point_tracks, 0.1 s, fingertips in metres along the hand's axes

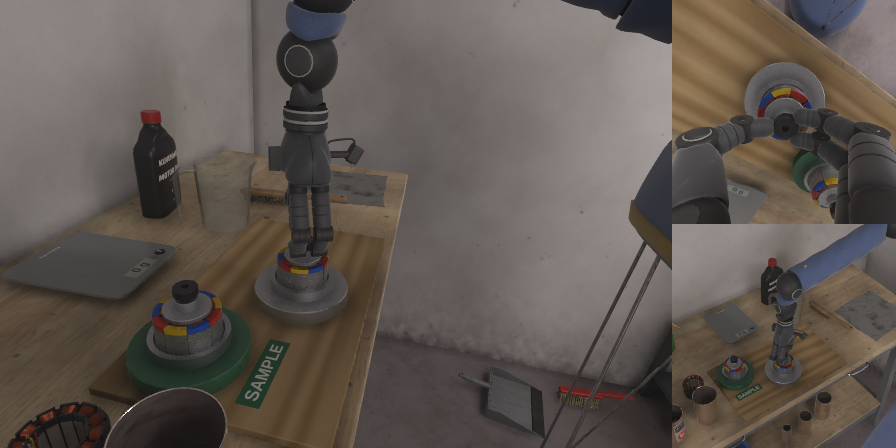R -52 32 610, -6 90 43, 26 43 -87, 19, tips 0 -22 158, 15 20 160, -15 18 159. Camera 399, 7 -90 -43
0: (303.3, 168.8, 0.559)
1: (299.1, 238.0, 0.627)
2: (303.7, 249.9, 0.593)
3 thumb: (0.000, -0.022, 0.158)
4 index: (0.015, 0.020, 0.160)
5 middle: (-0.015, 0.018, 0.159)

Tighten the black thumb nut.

0: (304.1, 168.6, 0.559)
1: (304.0, 240.0, 0.621)
2: (300.1, 247.1, 0.600)
3 thumb: (0.000, -0.017, 0.156)
4 index: (0.015, 0.014, 0.157)
5 middle: (-0.015, 0.014, 0.157)
